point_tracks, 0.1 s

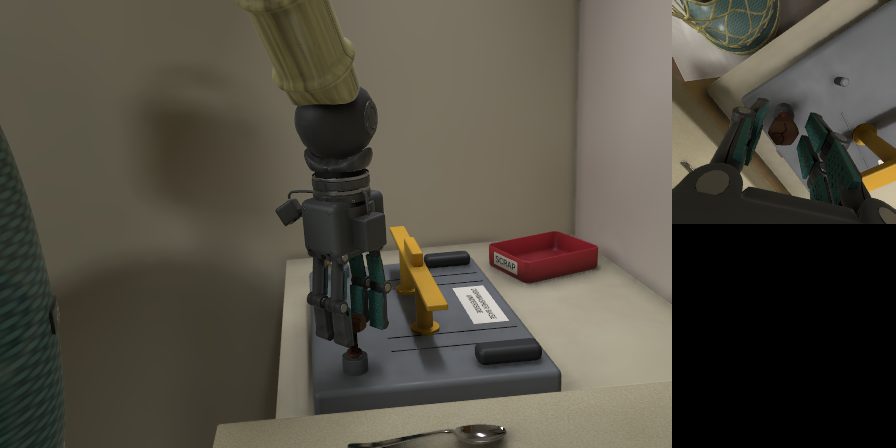R 18 110 769, 8 96 27, 71 -24 66, 46. Base. Camera 380, -8 -96 -27
0: (342.9, 217.9, 0.736)
1: (330.5, 327.4, 0.747)
2: (369.9, 308.1, 0.790)
base: (0.000, 0.000, 0.000)

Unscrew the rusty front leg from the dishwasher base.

0: (342.9, 217.8, 0.736)
1: (326.5, 325.4, 0.752)
2: (374.0, 309.6, 0.785)
